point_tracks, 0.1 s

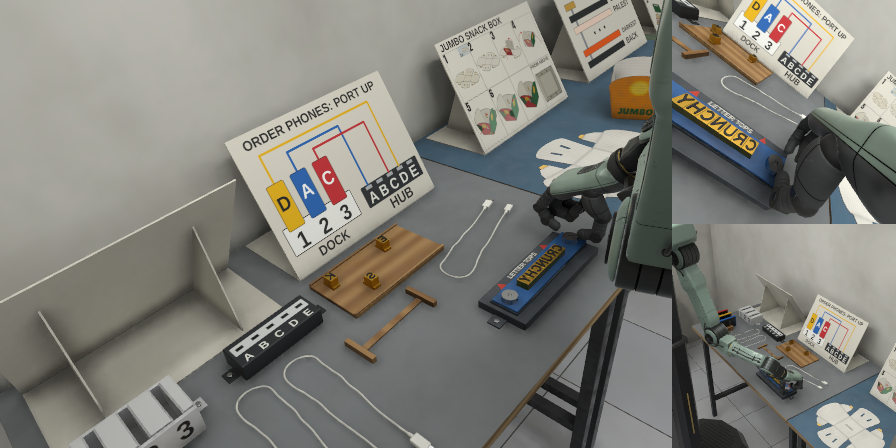R 439 19 995, 12 81 58, -68 -36 64, 18, tips 20 30 129, 23 81 130, 8 52 89, -14 49 80. Base. Camera 660, -14 -82 -56
0: (575.8, 178.8, 0.925)
1: (576.5, 236.7, 0.982)
2: (557.5, 229.4, 1.007)
3: (0.020, 0.030, 0.129)
4: (0.023, 0.081, 0.130)
5: (0.008, 0.052, 0.089)
6: (-0.014, 0.049, 0.080)
base: (0.000, 0.000, 0.000)

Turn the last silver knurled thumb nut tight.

0: (567.7, 184.8, 0.915)
1: (568.3, 242.8, 0.973)
2: (549.9, 235.4, 0.996)
3: (0.023, 0.031, 0.128)
4: (0.023, 0.081, 0.131)
base: (0.000, 0.000, -0.001)
